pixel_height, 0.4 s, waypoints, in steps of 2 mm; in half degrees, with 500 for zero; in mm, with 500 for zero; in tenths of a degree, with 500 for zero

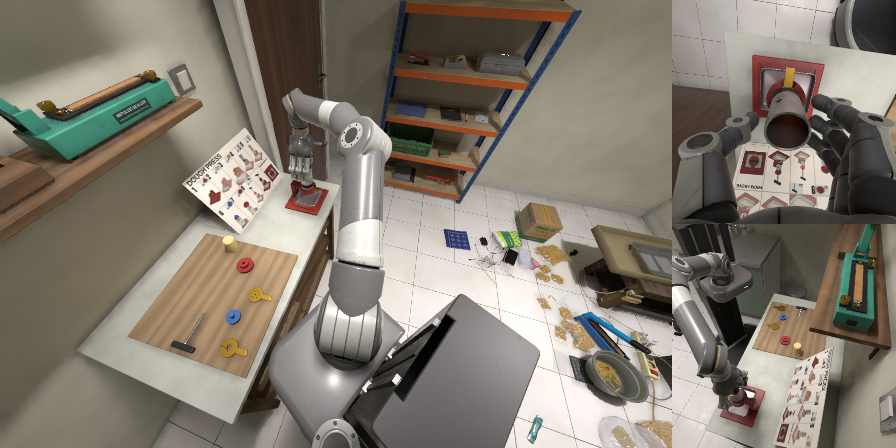R -134 637 801, 0 100 0, -24 0 -97, 68, tips 0 -47 176, 30 44 178, 0 45 178, -30 44 178. Base. Camera 1628, 0 79 61, 100 0 0

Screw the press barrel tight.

R305169495500501500480t500512500i500488500m500488500r500488500 B500500500
